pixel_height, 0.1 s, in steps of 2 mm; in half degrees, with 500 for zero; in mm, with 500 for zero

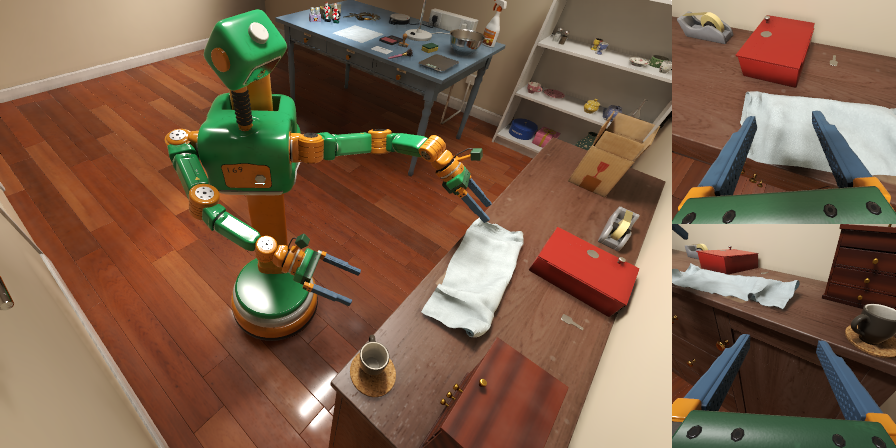R 70 707 465, 93 25 -27, -28 0 -96, 80. L 441 627 669, 72 58 -38, -40 -10 -91, 66. Camera 1554, 3 72 69, 100 -5 0

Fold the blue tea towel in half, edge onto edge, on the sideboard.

R350285423 L477220459501509500509
